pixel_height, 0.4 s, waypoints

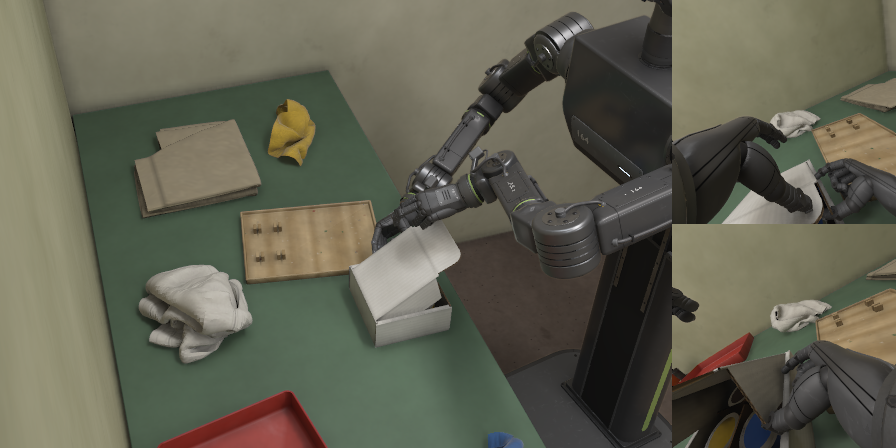R 111 1294 1346, 4 32 -95, -100 7 -2, 37, tips 10 5 104, 14 72 106, 5 37 62, -8 34 56, -18 33 50. L 149 1175 1326, -38 89 24, 89 29 34, 71, tips 13 2 105, 20 -81 106, 5 -81 105, -8 -34 55, -18 -33 50. Base. Camera 1371, 0 67 74, 100 0 0

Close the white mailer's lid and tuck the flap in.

R391255074501500499486t503512500i499491499m500500497r500500497l500500498 L416222181500500500501t499502499i500500500m500500500r500500500l500500499
